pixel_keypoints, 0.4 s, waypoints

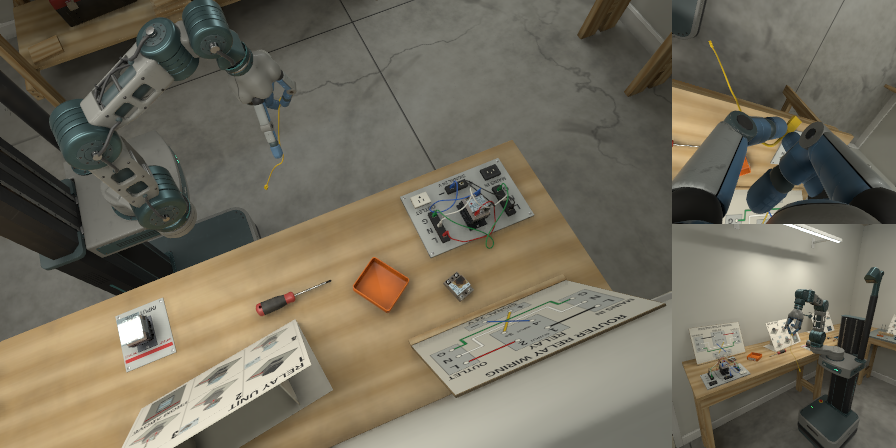R -125 -266 988, 34 22 92, 94 -15 -31, 1, tips 0 -9 157, -24 0 99, 0 10 155, -127 0 135. Base. Camera 1996, -7 -38 -92

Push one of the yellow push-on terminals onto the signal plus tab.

R415275500439318499446317501t500510495i500500500m500489494r499500499 B560500502
